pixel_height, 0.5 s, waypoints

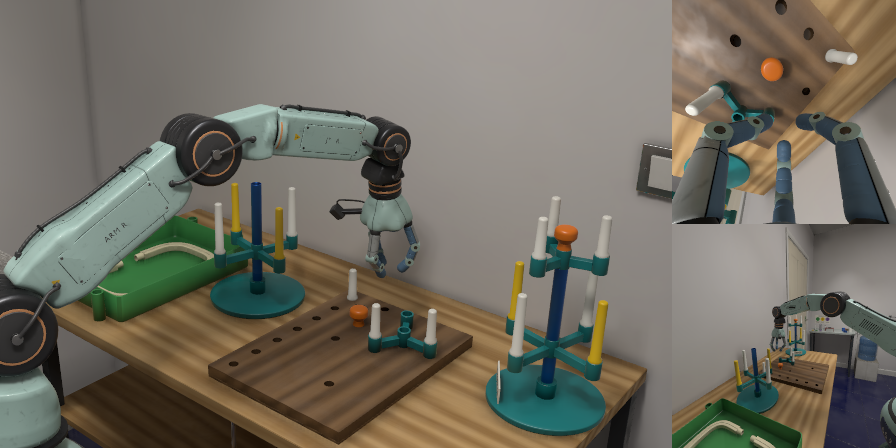R 110 672 1444, 8 99 9, 56 -11 82, 32, tips 0 -23 146, 20 12 147, -21 12 147. Base. Camera 821, 1 38 93, 100 -2 0

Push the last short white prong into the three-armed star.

R353254123504510497500t500499500i501500500m500500499 B500500500
